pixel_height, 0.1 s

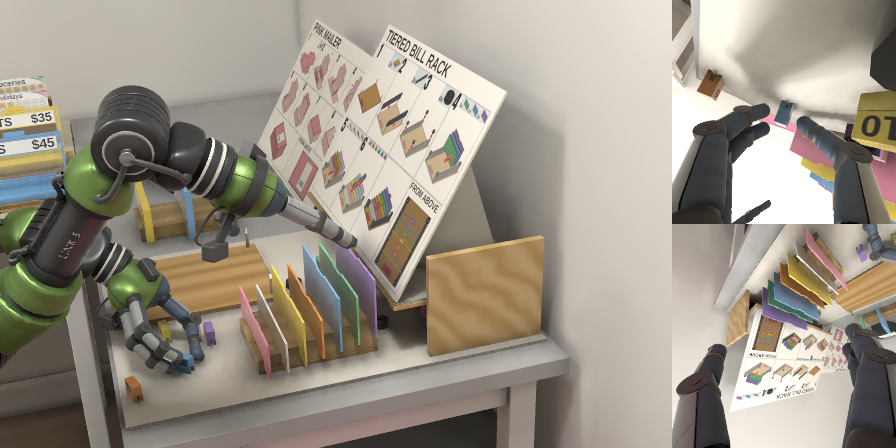R -78 450 1000, 33 70 63, -88 0 47, 126, tips 0 -75 146, 12 74 147, -12 74 147. L -236 662 1084, 56 57 -61, 57 27 78, 29, tips 0 23 146, 12 -24 147, -12 -23 147. Base. Camera 691, -2 41 91, 100 5 0

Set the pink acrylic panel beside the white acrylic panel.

R286227240i500500500m500500500 L180351030500500500501t500501500i500501500m500499500 B500500500
